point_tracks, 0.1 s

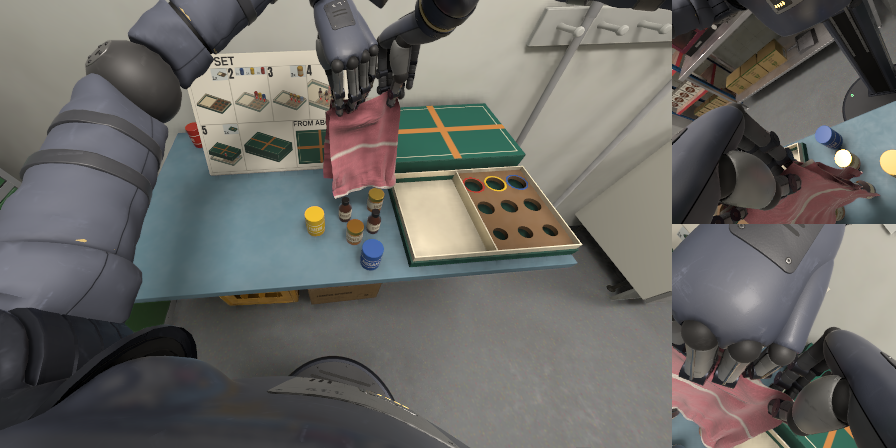R 93 -230 445, 0 58 82, -36 -76 54, 0, tips 14 37 125, 21 51 126, 4 52 126, -12 47 121, -28 49 109. L 9 -204 425, 9 54 84, -35 -77 54, 0, tips 15 -37 125, 21 -52 126, 3 -50 127, -12 -47 122, -27 -49 110. Base. Head 14 55. Camera 550, 0 -57 -82
0: (401.7, 9.8, 0.347)
1: (389.5, 98.0, 0.440)
2: (384.2, 92.5, 0.451)
3: (0.014, 0.037, 0.125)
4: (0.021, 0.051, 0.126)
5: (0.004, 0.052, 0.126)
6: (-0.012, 0.047, 0.121)
7: (-0.028, 0.049, 0.109)
10: (333.2, 18.2, 0.325)
11: (338.1, 101.4, 0.431)
12: (342.4, 107.3, 0.420)
13: (0.015, -0.037, 0.125)
14: (0.021, -0.052, 0.126)
15: (0.003, -0.050, 0.127)
16: (-0.012, -0.047, 0.122)
17: (-0.027, -0.049, 0.110)
base: (0.000, 0.000, 0.000)
head: (0.246, 0.960)

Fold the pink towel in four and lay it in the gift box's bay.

0: (401.4, 9.6, 0.347)
1: (389.4, 97.9, 0.439)
2: (384.1, 92.5, 0.450)
3: (0.017, 0.057, 0.117)
4: (0.020, 0.042, 0.122)
5: (0.005, 0.047, 0.123)
7: (-0.027, 0.049, 0.109)
10: (332.6, 18.0, 0.324)
11: (337.8, 101.4, 0.430)
12: (342.0, 107.3, 0.419)
13: (0.017, -0.057, 0.117)
14: (0.020, -0.041, 0.122)
15: (0.005, -0.041, 0.123)
16: (-0.012, -0.048, 0.122)
base: (0.000, 0.000, -0.093)
